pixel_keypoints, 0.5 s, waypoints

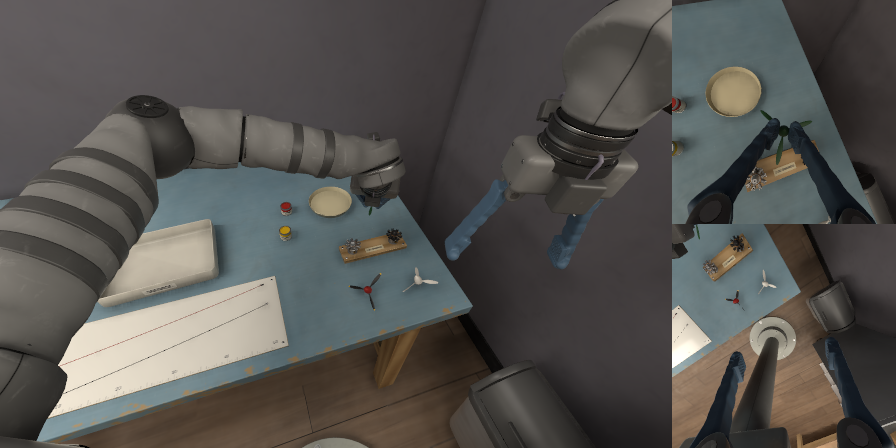R 230 37 401, 0 68 73, 99 8 -7, 124. L 94 -59 754, 9 18 98, 99 13 -11, 15. Camera 626, 0 -68 -73

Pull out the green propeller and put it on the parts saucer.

R714436500 L495420622502449603496448600
